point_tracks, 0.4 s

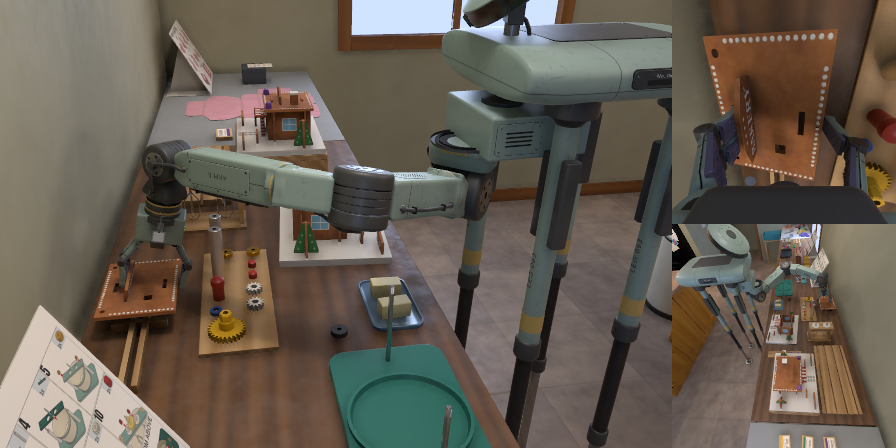R -349 107 1150, -23 88 40, 96 13 26, 93. Base. Camera 678, 1 -89 -45
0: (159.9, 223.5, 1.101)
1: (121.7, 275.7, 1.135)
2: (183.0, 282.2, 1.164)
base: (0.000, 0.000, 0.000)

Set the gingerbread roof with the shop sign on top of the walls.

0: (159.6, 176.1, 1.075)
1: (123.6, 227.6, 1.122)
2: (181.8, 239.6, 1.134)
